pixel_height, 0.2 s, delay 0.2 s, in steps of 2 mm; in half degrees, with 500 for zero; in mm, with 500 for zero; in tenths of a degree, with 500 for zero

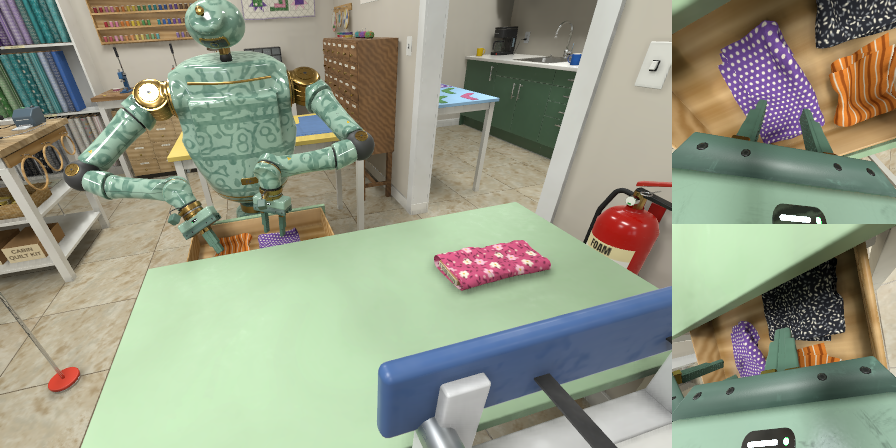R -383 557 819, 51 80 -32, -86 47 -21, 0. L -228 557 912, -7 100 -3, -93 -5 36, 48. Base. Camera 1338, -3 51 86, 100 5 0

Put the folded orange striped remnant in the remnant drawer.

R215248391 L268233389503466494500 B500500500
